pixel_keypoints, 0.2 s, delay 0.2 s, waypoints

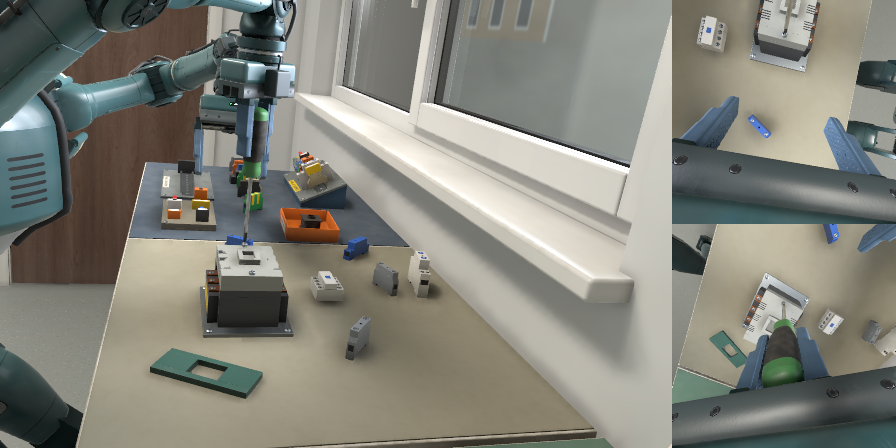R -121 -113 864, -12 95 30, 55 -19 82, 29. L -176 -92 1001, 0 99 -17, -96 -5 -26, 96. Base. Camera 402, 12 -95 -29

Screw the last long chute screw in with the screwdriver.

R424257501418385514415381488 L397316499360414500429422500 B500500500
